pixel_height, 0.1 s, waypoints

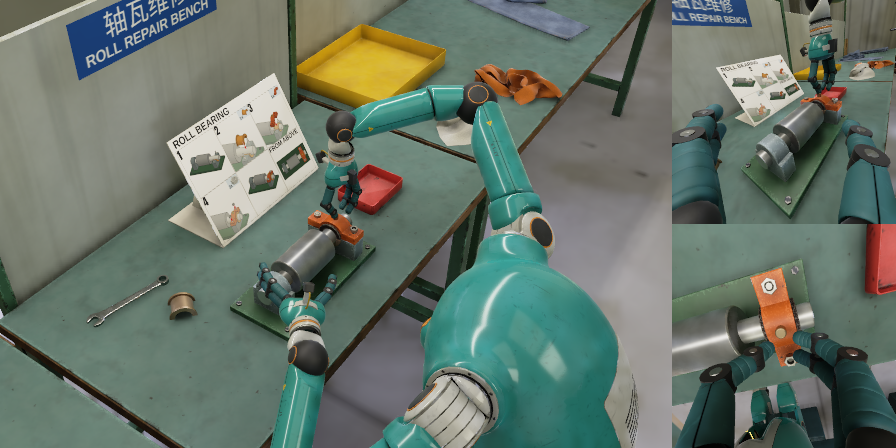R 28 1116 1377, 0 100 0, 72 0 69, 20, tips 0 -19 146, 12 18 146, -12 18 146. L -62 1063 1089, -12 7 99, 97 23 11, 126, tips 0 75 145, 12 -74 147, -12 -74 147. Base. Camera 1258, 1 65 76, 100 -2 0

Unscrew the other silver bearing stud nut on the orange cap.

R335207141500552500499t500500500i500500500m500500500 L297276195 B500500500
